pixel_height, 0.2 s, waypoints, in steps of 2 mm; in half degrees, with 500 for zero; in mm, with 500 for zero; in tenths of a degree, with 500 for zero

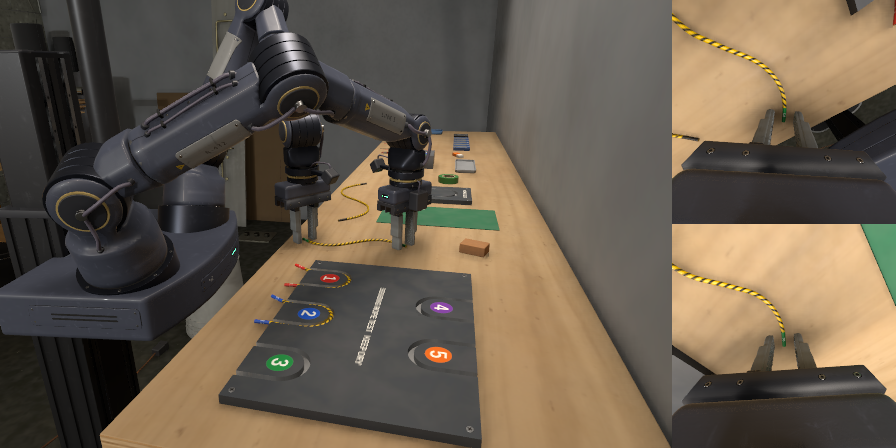R 134 343 874, 0 100 1, 77 0 64, 28. L -71 342 915, 0 100 0, -79 0 -61, 28. Base. Camera 1215, 0 33 94, 100 1 0

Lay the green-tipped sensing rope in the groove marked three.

R402240436500501500472 L304235436500500500472 B500500500
